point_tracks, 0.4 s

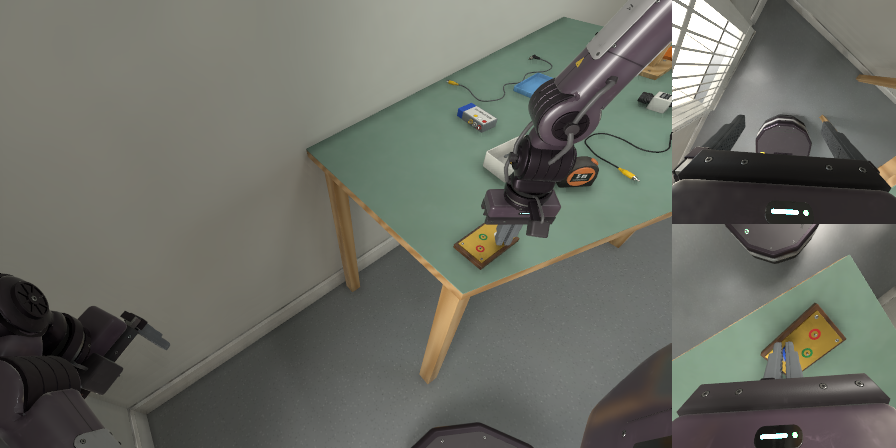R 335 28 661, 11 61 78, -99 0 14, 4. L -282 217 451, 12 63 77, 42 -73 54, 110. Base. Camera 595, -12 -63 -77
0: (522.4, 196.6, 0.568)
1: (509.1, 237.1, 0.660)
2: (496.2, 237.0, 0.663)
10: (61.4, 353.5, 0.359)
11: (161.2, 338.5, 0.486)
12: (89.0, 433.6, 0.416)
base: (0.000, 0.000, 0.000)

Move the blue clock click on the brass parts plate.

0: (522.1, 197.2, 0.568)
1: (512.8, 237.5, 0.659)
2: (492.0, 237.5, 0.665)
10: (61.5, 353.6, 0.359)
11: (161.2, 338.5, 0.486)
12: (89.0, 433.6, 0.416)
